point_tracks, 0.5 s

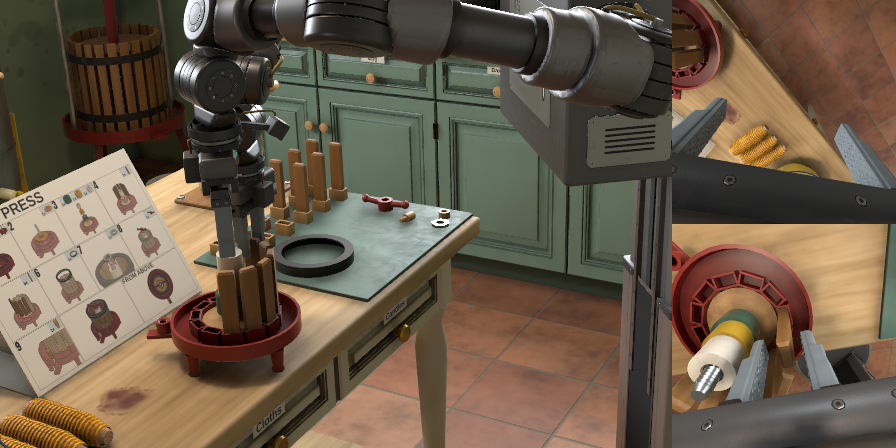R -141 34 1864, 6 92 39, 49 -37 79, 34. L -149 9 1511, 6 92 39, 12 38 -92, 110. Base. Camera 916, -6 -92 -39
0: (243.8, 176.2, 1.817)
1: (241.5, 249.9, 1.843)
2: (259.3, 237.4, 1.885)
10: (215.6, 145.2, 1.464)
11: (225.9, 248.7, 1.451)
12: (223.4, 211.5, 1.570)
base: (0.000, 0.000, 0.000)

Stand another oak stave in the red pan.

0: (243.3, 162.6, 1.809)
1: (240.9, 236.8, 1.835)
2: (258.8, 224.6, 1.877)
10: (215.7, 145.1, 1.464)
11: (226.0, 248.6, 1.451)
12: (223.5, 211.4, 1.570)
